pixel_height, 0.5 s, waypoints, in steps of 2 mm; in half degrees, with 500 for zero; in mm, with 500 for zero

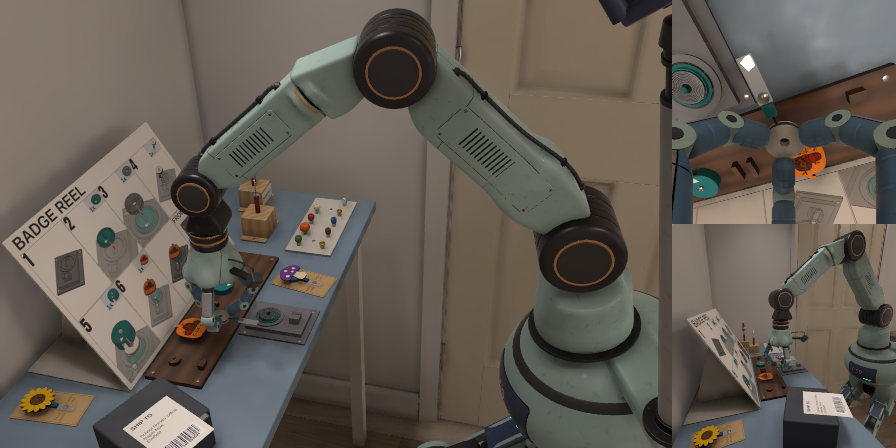R -225 761 911, -2 100 0, -92 -2 -40, 25, tips 0 -20 132, 18 10 133, -17 10 132. Camera 1578, -2 54 84, 100 4 0

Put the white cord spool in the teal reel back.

R264303401500501500485t500505497i492496495m508496495
